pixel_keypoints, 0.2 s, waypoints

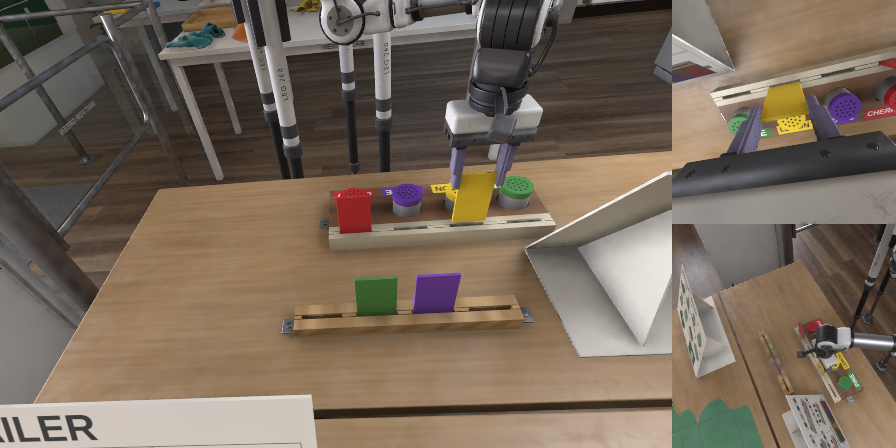R 218 -70 557, 9 72 69, -100 7 6, 55. Base. Camera 478, -9 -72 -68

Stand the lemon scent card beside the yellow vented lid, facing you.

R653327508658432507619437506 B500500500
